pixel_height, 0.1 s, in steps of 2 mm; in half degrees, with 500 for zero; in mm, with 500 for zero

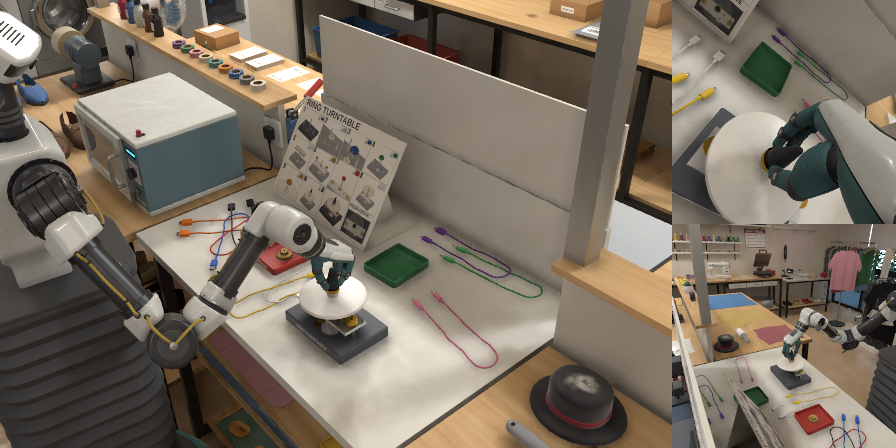R -54 961 1231, -1 100 0, 76 1 65, 17, tips 15 32 124, 24 64 125, 6 64 125, -10 43 56, -22 42 51. Camera 1955, -2 55 83, 100 5 0

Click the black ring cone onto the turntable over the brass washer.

R330281497500500500499t500498500i500501500m500501500r500499500l500500500
